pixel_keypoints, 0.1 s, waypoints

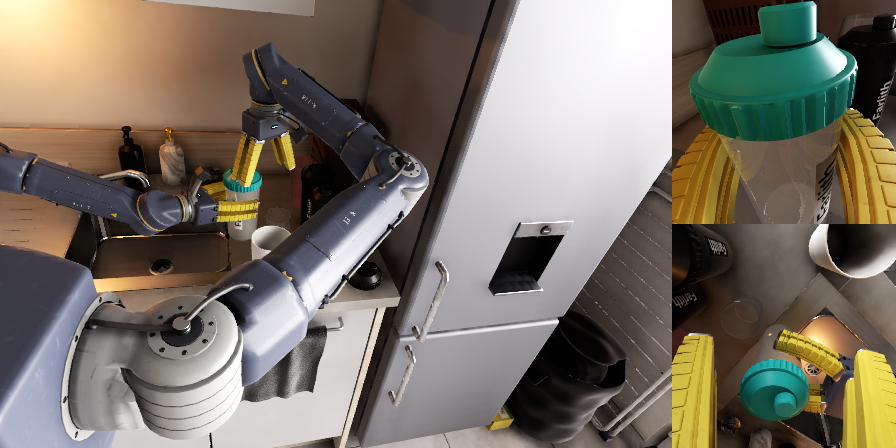R -165 -114 965, -12 80 59, -66 38 -65, 105. L -234 -66 1080, 73 -18 66, 64 52 -56, 80. Camera 754, 13 -80 -59

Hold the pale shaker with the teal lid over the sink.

R406346507429409503383429512 L363486467417491464401463464
